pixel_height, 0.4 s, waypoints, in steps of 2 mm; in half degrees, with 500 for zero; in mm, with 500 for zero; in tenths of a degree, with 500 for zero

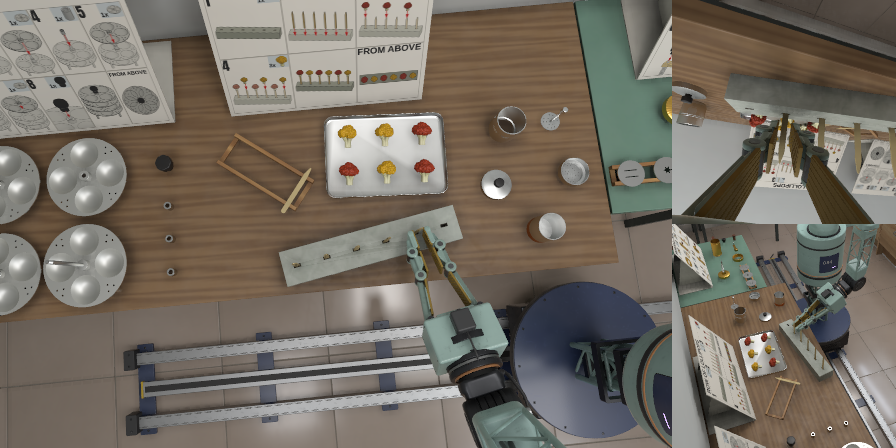R 165 904 85, -25 43 87, -96 0 -27, 19. Base. Camera 1807, 0 99 13, 100 0 0

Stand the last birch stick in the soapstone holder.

R422245484471506521500 B500500500
